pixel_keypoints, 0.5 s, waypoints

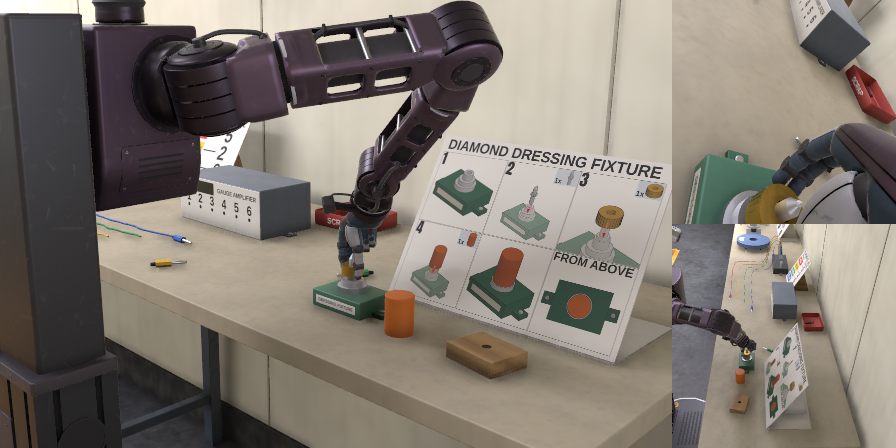R 27 71 1329, 0 97 25, -25 -24 94, 44, tips 12 11 105, 19 68 106, 5 67 106, -8 34 56, -17 32 50. Base. Camera 1322, 0 -97 -25

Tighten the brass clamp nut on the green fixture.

R517457500521569504512555496t500505500i500495500m500495500r500500500l499500499 B500500500
